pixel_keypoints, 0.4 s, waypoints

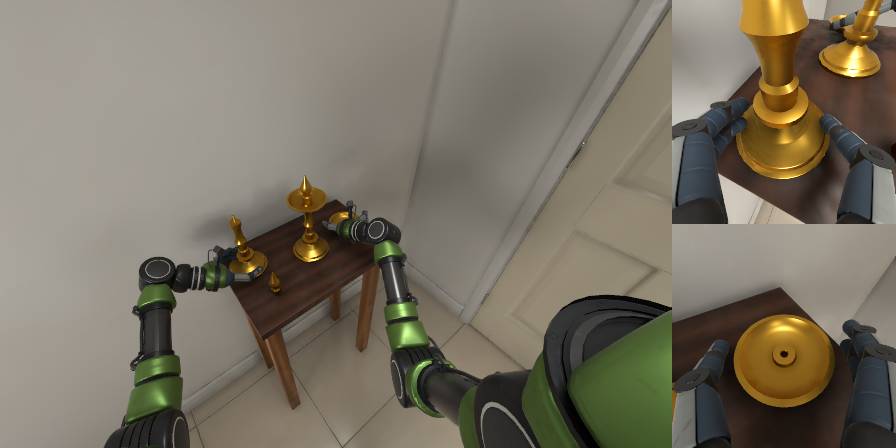R 32 -15 972, -12 -24 96, 98 -18 8, 126, tips 0 -72 146, 12 71 147, -12 71 147. L -270 113 842, 41 -19 89, 85 42 -30, 79, tips 0 49 145, 12 -46 147, -12 -49 146. Base. Camera 1478, 0 -74 -67

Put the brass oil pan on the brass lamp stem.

R514507506490500506527490505t500506501i500495500m500495500 L378577504421567505398547502t500500500i500500500m500502500 B500500500
